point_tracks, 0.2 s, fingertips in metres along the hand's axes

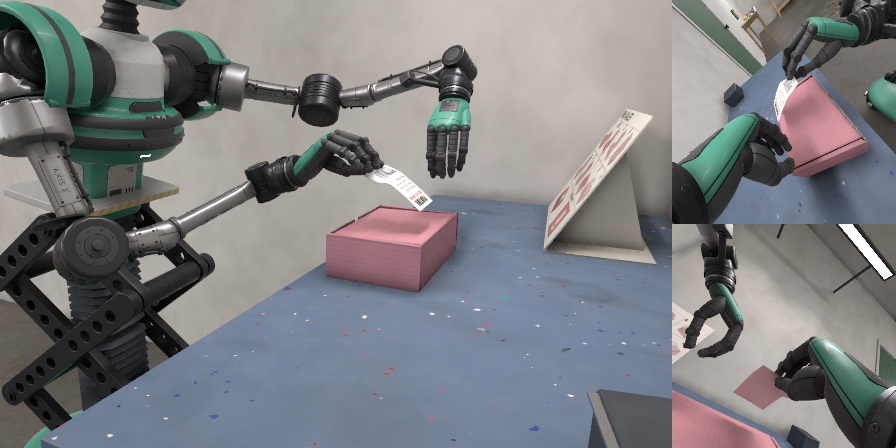R 65 -98 906, 86 40 -32, 27 -89 -37, 0, tips 16 43 124, 22 53 125, 4 53 125, -12 48 120, -28 51 110. L 194 -103 1003, 0 97 25, 35 -23 91, 10, tips 16 -35 123, 21 -59 125, 4 -61 125, -13 -63 121, -27 -65 109. Base. Camera 1089, 1 -97 -25
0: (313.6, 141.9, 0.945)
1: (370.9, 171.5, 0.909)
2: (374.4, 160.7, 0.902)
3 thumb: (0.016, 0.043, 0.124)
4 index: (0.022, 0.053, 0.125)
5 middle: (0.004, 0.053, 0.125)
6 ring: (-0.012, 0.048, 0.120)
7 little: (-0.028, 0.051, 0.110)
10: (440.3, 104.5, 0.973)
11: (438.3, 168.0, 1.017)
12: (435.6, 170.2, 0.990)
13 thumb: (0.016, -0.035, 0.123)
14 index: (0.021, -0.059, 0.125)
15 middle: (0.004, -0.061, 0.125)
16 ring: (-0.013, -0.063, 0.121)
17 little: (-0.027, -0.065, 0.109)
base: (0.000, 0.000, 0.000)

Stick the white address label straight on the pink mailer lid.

0: (316.9, 143.4, 0.942)
1: (374.4, 173.3, 0.907)
2: (378.0, 162.4, 0.900)
3 thumb: (0.017, 0.062, 0.116)
4 index: (0.020, 0.041, 0.119)
5 middle: (0.004, 0.047, 0.121)
6 ring: (-0.012, 0.049, 0.120)
10: (440.1, 104.3, 0.973)
11: (438.5, 167.6, 1.019)
12: (435.2, 170.2, 0.987)
13 thumb: (0.014, -0.031, 0.124)
14 index: (0.021, -0.062, 0.125)
15 middle: (0.004, -0.063, 0.125)
17 little: (-0.028, -0.065, 0.109)
base: (0.000, 0.000, 0.001)
